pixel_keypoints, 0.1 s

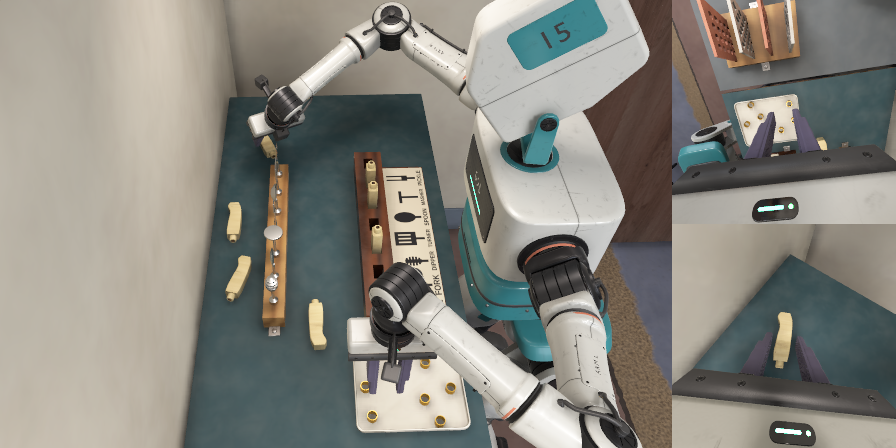R -180 -224 1612, -26 15 95, 89 -35 30, 44. L 81 259 1005, 0 66 75, -100 2 -2, 32. Base. Camera 1106, 0 -66 -75

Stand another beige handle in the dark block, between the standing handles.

R438358509419384509441372509 L554680500 B500500500
